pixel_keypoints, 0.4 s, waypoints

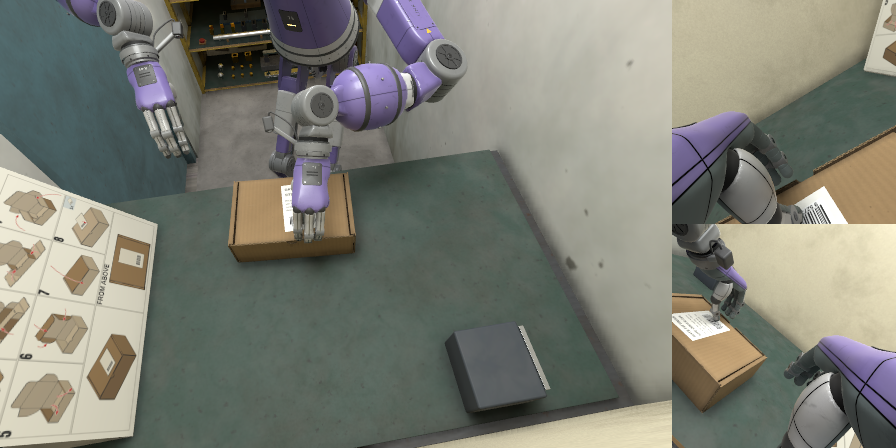R -316 -180 735, 11 70 70, 35 63 -69, 96, tips 16 -11 123, 21 104 125, 4 104 125, -13 105 121. L -66 5 705, -10 68 73, -7 -74 67, 29, tips 14 -25 124, 21 -69 126, 4 -69 125, -12 -70 122. Base. Camera 1557, -3 -53 -85

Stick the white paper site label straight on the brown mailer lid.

R317279500t500500501i500499500m500499501 L469435498473488504472520500t500502500i500500500r500500500 B500499500
